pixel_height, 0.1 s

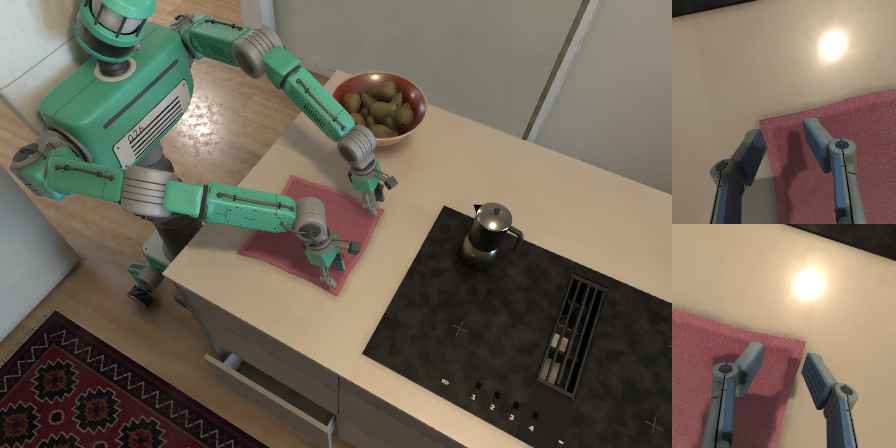R -2 1109 590, 27 95 -13, -44 0 -90, 38. L 109 1107 807, 28 95 -13, -44 0 -90, 38. Base. Camera 1166, 0 83 56, 100 0 0

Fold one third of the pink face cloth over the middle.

R338278044500500499500 L377208045500500500500 B500500500
